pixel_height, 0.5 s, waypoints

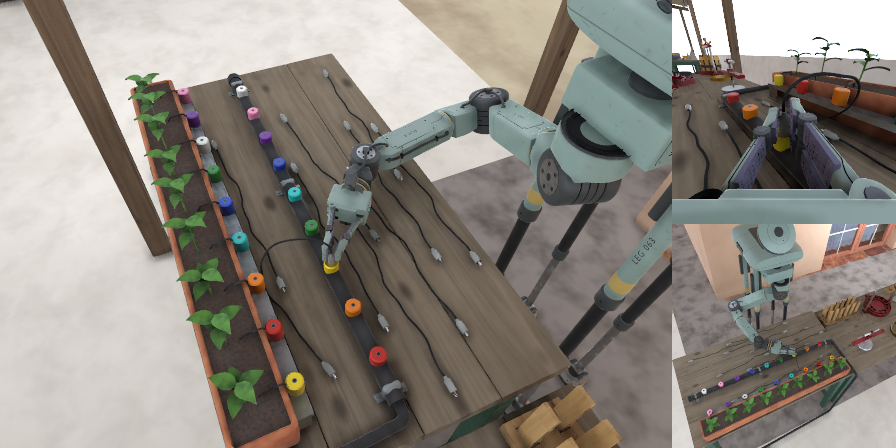R -5 766 555, -29 4 -96, -96 -2 29, 11. Base. Camera 841, 0 78 63, 100 0 0

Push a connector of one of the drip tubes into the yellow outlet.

R332249075500500500510 B500500500
